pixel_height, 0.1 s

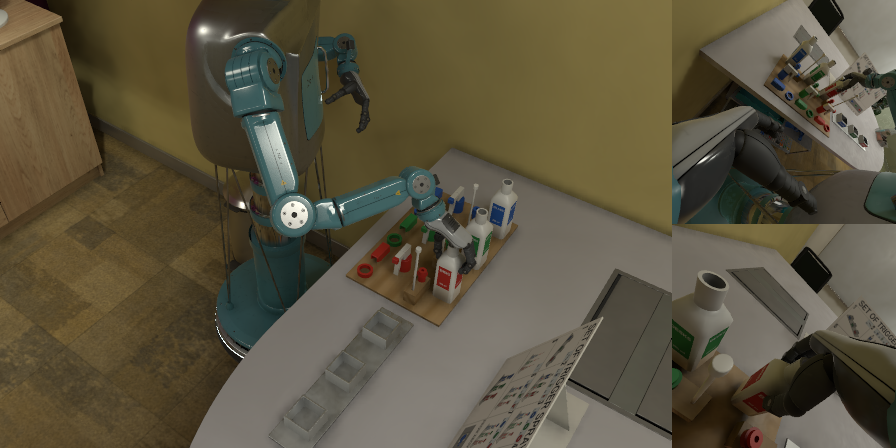R 260 1156 1089, 0 100 0, 80 0 -60, 46, tips 15 15 124, 21 76 125, 4 77 125. L 17 1097 1598, -46 22 -86, -77 -58 27, 96, tips 15 12 123, 21 -106 124, 4 -106 125. Base. Camera 1281, -1 69 72, 100 1 0

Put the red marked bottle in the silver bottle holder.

R451258130500500500485t502524495i500484497m500491498 L344113183 B500500500
